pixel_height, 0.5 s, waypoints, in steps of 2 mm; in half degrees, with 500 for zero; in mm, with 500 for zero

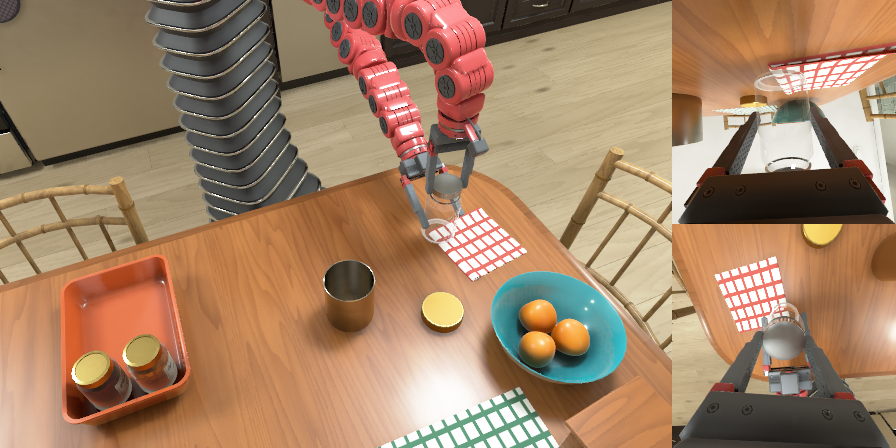R 192 677 725, 0 100 0, -98 0 -18, 59. L 192 767 722, 33 48 -81, 92 0 38, 71. Camera 1588, -3 73 68, 100 4 0

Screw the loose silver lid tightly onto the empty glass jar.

R445184454500500500490 L441215411499500500490
